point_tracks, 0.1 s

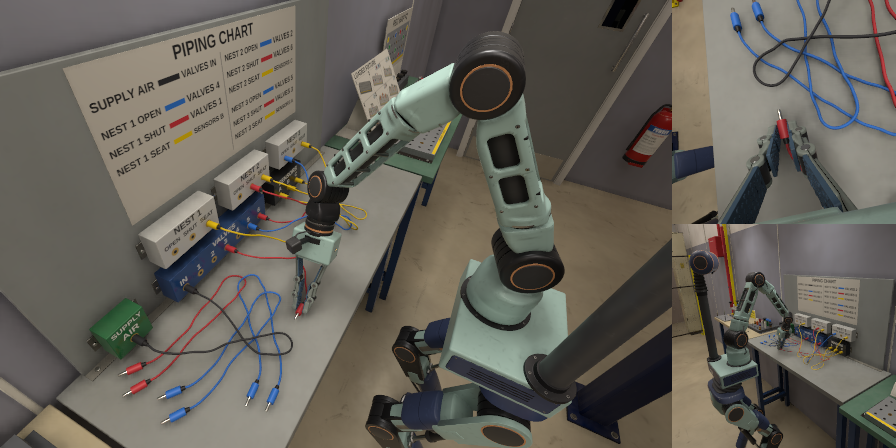R -78 182 790, -22 92 31, -93 -30 22, 13. Base. Camera 696, 8 -74 -67
0: (311.8, 255.0, 0.752)
1: (308.0, 303.3, 0.786)
2: (295.0, 298.3, 0.793)
base: (0.000, 0.000, 0.000)

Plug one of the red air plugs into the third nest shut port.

0: (312.0, 253.4, 0.750)
1: (305.6, 300.9, 0.786)
2: (297.9, 297.9, 0.790)
